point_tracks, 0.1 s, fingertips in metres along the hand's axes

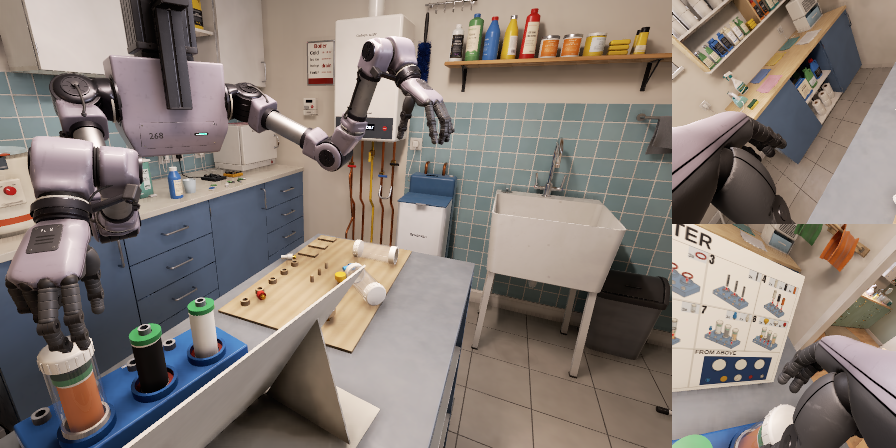R -335 131 459, 4 94 34, 27 32 -91, 65, tips 15 6 124, 24 87 126, 5 87 126, -11 40 66, -27 38 59. L 202 -215 842, -1 94 33, -61 -27 75, 96, tips 15 12 123, 26 -105 124, 5 -106 125, -16 -106 122, -40 -102 103. Base. Camera 496, 1 -94 -33
0: (57.6, 238.3, 0.418)
1: (96.9, 303.9, 0.498)
2: (72.1, 341.1, 0.421)
3 thumb: (0.015, 0.006, 0.124)
4 index: (0.024, 0.087, 0.126)
5 middle: (0.005, 0.087, 0.126)
6 ring: (-0.011, 0.040, 0.066)
7 little: (-0.027, 0.038, 0.059)
10: (421.9, 83.1, 0.803)
11: (399.6, 133.9, 0.886)
12: (436.8, 137.6, 0.799)
13 thumb: (0.015, 0.012, 0.123)
14 index: (0.026, -0.105, 0.124)
15 middle: (0.005, -0.106, 0.125)
16 ring: (-0.016, -0.106, 0.122)
17 little: (-0.040, -0.102, 0.103)
base: (0.000, 0.000, 0.000)

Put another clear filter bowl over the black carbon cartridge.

0: (68.0, 237.3, 0.423)
1: (103.8, 301.9, 0.503)
2: (92.5, 336.5, 0.429)
7 little: (-0.027, 0.038, 0.060)
10: (422.0, 83.0, 0.803)
11: (399.6, 133.9, 0.886)
12: (436.9, 137.6, 0.799)
